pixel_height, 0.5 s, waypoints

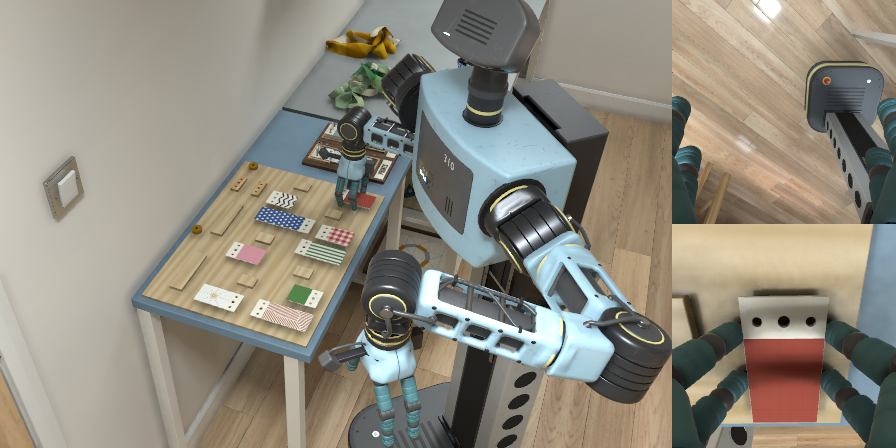R 61 1265 1506, 0 100 0, 36 0 93, 48, tips 19 -32 131, 19 32 131, -19 32 131, -19 -32 131. L 78 892 632, 0 100 0, -35 0 94, 112, tips 19 66 131, 19 -66 131, -19 -66 131, -19 66 131. Base. Camera 1288, 1 67 74, 100 -2 0

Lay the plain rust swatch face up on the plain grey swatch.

R351194027500500500482t500514497i500478495m500479495r500521495 L381394397 B500500500
